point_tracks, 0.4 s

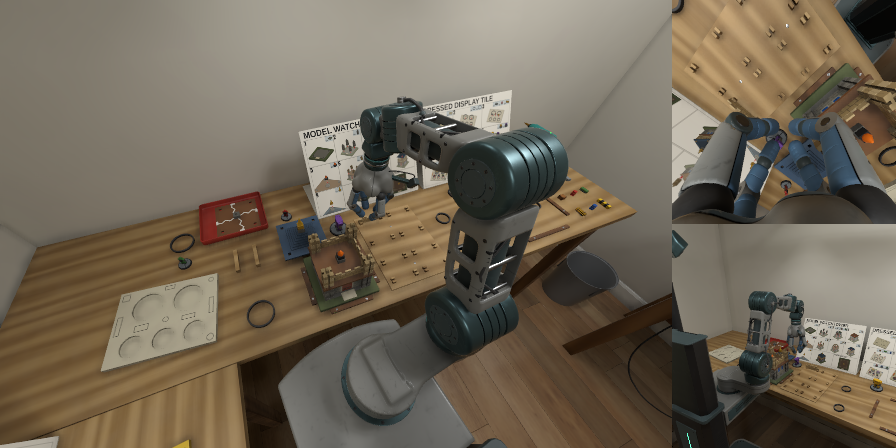R 95 -40 741, 0 65 76, -94 26 -23, 25, tips 0 -22 158, 22 0 158, 0 22 158, -22 0 158. Base. Camera 703, 0 -65 -76
0: (372.9, 175.9, 0.650)
1: (375.3, 207.0, 0.746)
2: (361.0, 211.0, 0.736)
3: (0.000, -0.022, 0.158)
4: (0.022, 0.000, 0.158)
5: (0.000, 0.022, 0.158)
6: (-0.022, 0.000, 0.158)
base: (0.000, 0.000, 0.000)

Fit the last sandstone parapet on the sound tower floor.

0: (375.1, 174.0, 0.701)
1: (375.8, 201.7, 0.802)
2: (365.0, 208.3, 0.784)
3: (0.000, -0.022, 0.157)
5: (0.000, 0.023, 0.157)
